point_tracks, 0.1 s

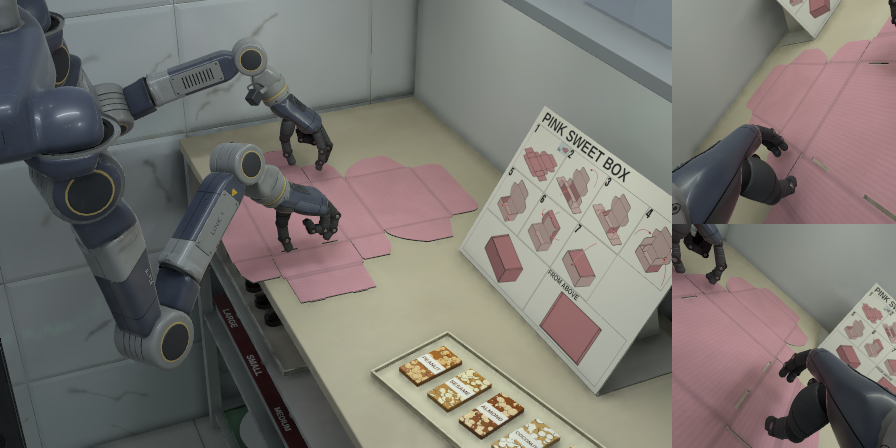R -52 24 1704, 7 80 59, 87 -34 36, 57, tips 15 11 125, 24 82 125, 6 83 125, -10 40 66, -21 39 60. L -75 -131 1966, -8 84 53, -99 -12 4, 40, tips 15 -32 125, 23 -88 125, 7 -86 125, -10 -40 66, -21 -39 60. Base. Camera 984, 0 -84 -54
0: (299.6, 180.7, 1.633)
1: (286.4, 244.2, 1.690)
2: (324.4, 229.5, 1.717)
3: (0.015, 0.011, 0.125)
4: (0.024, 0.082, 0.125)
5: (0.006, 0.083, 0.125)
6: (-0.010, 0.040, 0.066)
7: (-0.021, 0.039, 0.060)
10: (302.2, 105.9, 1.902)
11: (284.1, 157.4, 1.967)
12: (313.1, 160.8, 1.964)
13: (0.015, -0.032, 0.125)
14: (0.023, -0.088, 0.125)
15: (0.007, -0.086, 0.125)
16: (-0.010, -0.040, 0.066)
17: (-0.021, -0.039, 0.060)
base: (0.000, 0.000, 0.000)

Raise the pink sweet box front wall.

0: (280.7, 179.7, 1.637)
1: (272.1, 242.6, 1.698)
2: (309.1, 224.5, 1.726)
4: (0.024, 0.083, 0.125)
10: (308.6, 109.3, 1.891)
11: (292.9, 160.4, 1.959)
12: (318.5, 165.1, 1.950)
13: (0.015, -0.031, 0.125)
14: (0.023, -0.085, 0.125)
15: (0.007, -0.083, 0.125)
16: (-0.010, -0.040, 0.067)
17: (-0.021, -0.039, 0.059)
